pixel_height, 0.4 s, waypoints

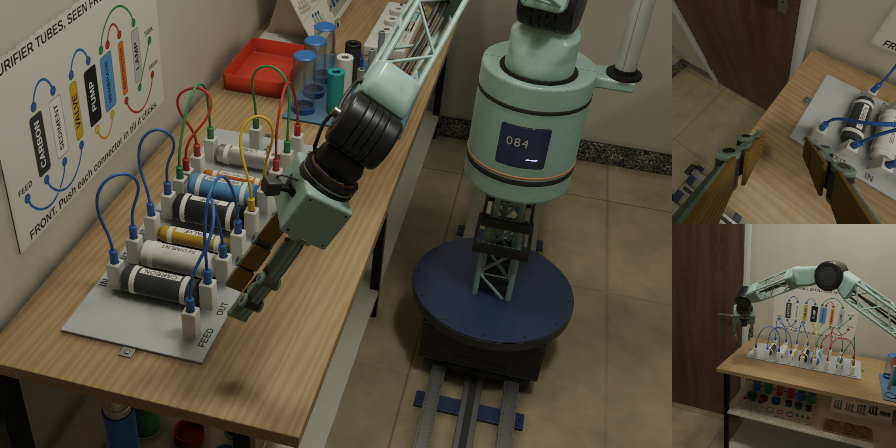R -106 897 1030, -52 85 -9, -16 0 99, 62. Base. Camera 1075, 3 59 81, 100 -5 0

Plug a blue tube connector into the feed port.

R242292179499500500507 B500500500
